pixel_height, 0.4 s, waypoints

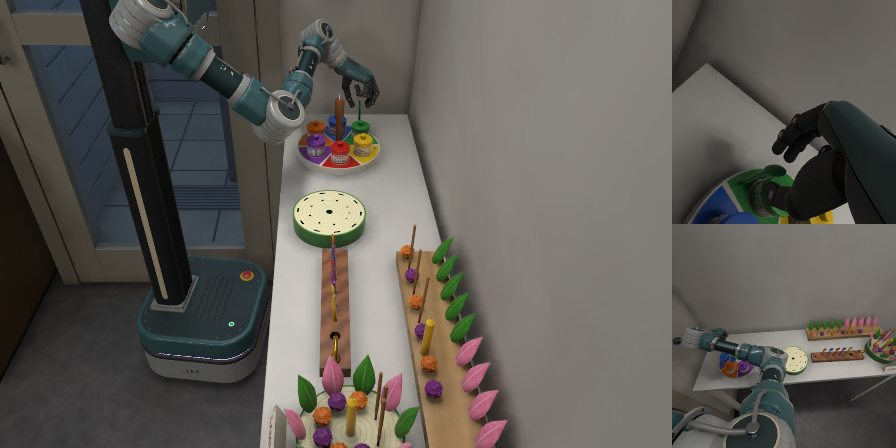R 81 726 1405, 8 99 -8, 100 -8 3, 28, tips 15 25 124, 24 68 125, 6 68 125, -10 41 65, -21 40 57. Base. Camera 841, 1 64 77, 100 -2 0

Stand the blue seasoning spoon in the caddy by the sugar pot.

R359096132500500500501t500499500m500500500r500499501l500500502
